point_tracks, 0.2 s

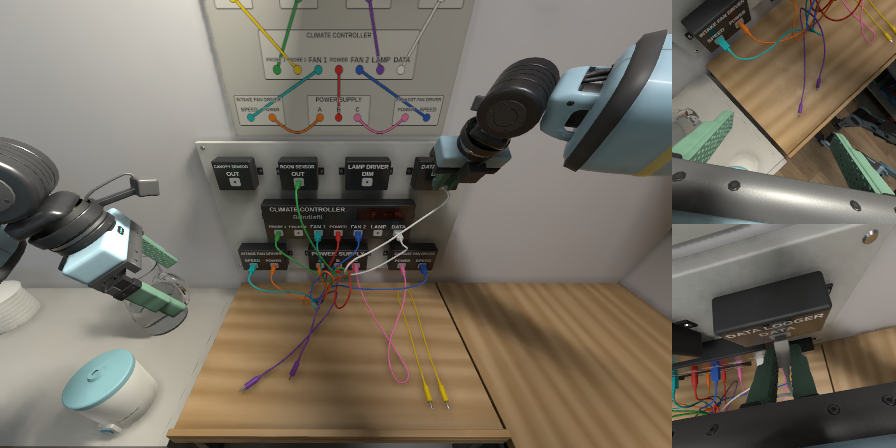R 230 -86 482, 0 35 94, 100 1 0, 15. L -268 93 361, 30 65 69, 58 45 -68, 110. Base. Head 0 34. Camera 579, 0 -83 -55
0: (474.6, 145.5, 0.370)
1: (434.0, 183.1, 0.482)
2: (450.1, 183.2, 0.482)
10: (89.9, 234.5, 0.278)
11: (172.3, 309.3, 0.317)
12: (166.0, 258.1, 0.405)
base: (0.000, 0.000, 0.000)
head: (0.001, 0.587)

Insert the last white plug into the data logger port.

0: (473.3, 145.3, 0.373)
1: (436.5, 182.4, 0.485)
2: (445.7, 182.5, 0.485)
10: (91.1, 234.3, 0.280)
11: (172.8, 308.8, 0.319)
12: (166.6, 258.0, 0.407)
head: (0.002, 0.586)
